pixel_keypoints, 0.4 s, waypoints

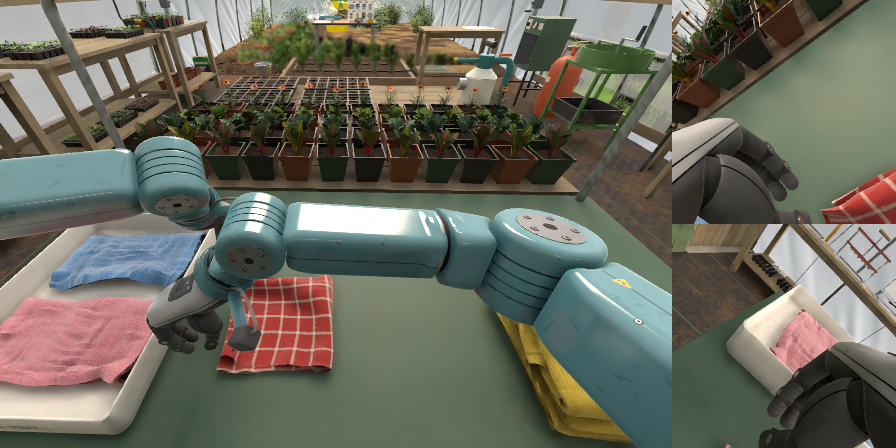R -193 167 403, -4 76 64, -100 -3 -2, 12, tips 15 33 124, 21 61 126, 4 61 125. L -185 58 509, 4 84 53, 26 51 -82, 21, tips 15 -29 124, 21 -64 125, 4 -65 126. Base. Head 0 40. Camera 451, 0 -77 -64

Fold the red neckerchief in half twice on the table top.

R362598550389674540369672537t500500500i500501500m500500500 L378457500395556505396538496t500500500i500500500m500500500 B500500500
